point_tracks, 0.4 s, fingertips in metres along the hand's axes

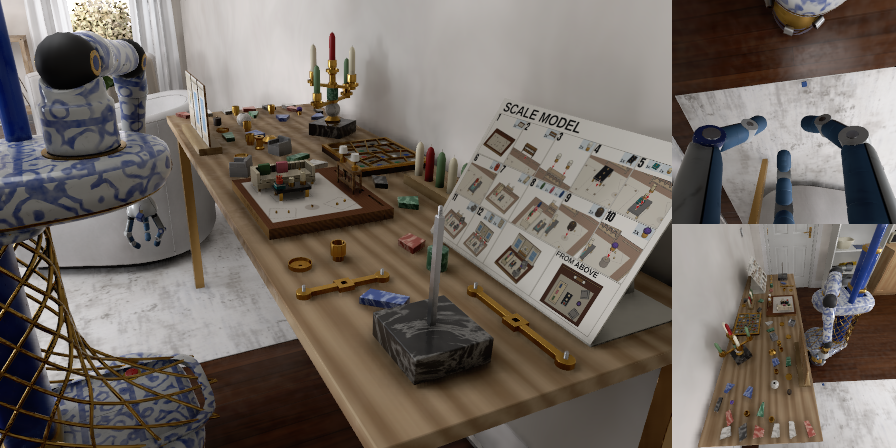R -581 52 1678, 1 92 40, -97 -9 23, 46, tips 0 -31 147, 27 15 147, -27 16 147. Base. Camera 1231, 0 -92 -40
0: (140.5, 203.7, 1.630)
1: (155.8, 241.1, 1.671)
2: (136.8, 238.9, 1.686)
3 thumb: (0.000, -0.031, 0.147)
4 index: (0.027, 0.015, 0.147)
5 middle: (-0.027, 0.016, 0.147)
base: (0.000, 0.000, 0.000)

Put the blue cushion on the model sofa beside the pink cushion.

0: (141.8, 211.8, 1.641)
1: (157.1, 248.7, 1.682)
2: (138.0, 246.5, 1.697)
4 index: (0.027, 0.016, 0.147)
5 middle: (-0.027, 0.015, 0.147)
